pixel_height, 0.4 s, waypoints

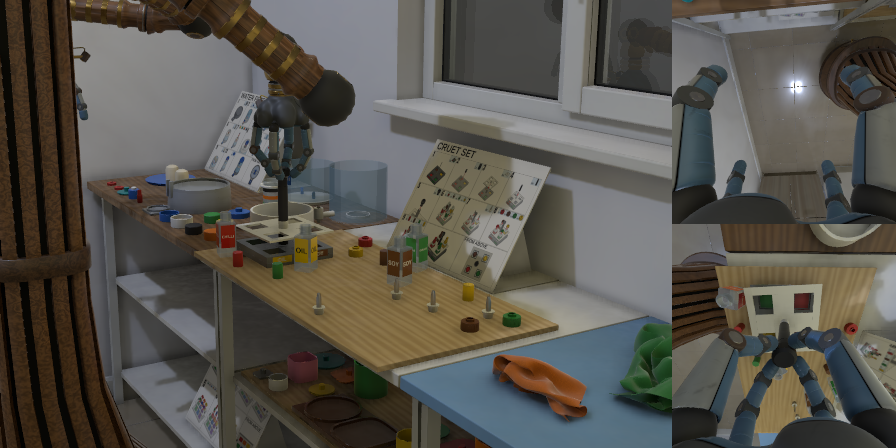R -129 480 2348, 0 100 0, 97 0 -25, 33, tips 0 -25 177, 26 -4 178, 4 27 179, -26 3 178. L -772 389 2687, 0 100 0, 94 0 -33, 195, tips 0 110 179, 110 0 179, 0 -110 179, -110 0 179. Base. Camera 698, 0 25 97, 100 0 0

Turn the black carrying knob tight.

R281169219500501500511t500494501i506502500m498506500r493498500 L047111309500501500500 B500500500
